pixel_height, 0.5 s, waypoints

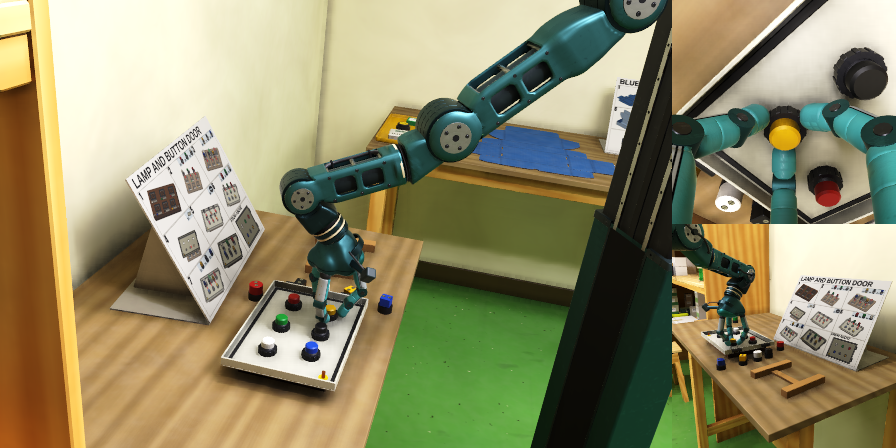R 49 649 1042, 0 100 1, -99 0 -11, 26, tips 0 -21 152, 19 11 152, -19 11 152. Base. Camera 696, 4 42 91, 100 -9 0

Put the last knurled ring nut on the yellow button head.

R329309047499631502485t500508497i491492495m509493495 B500500500
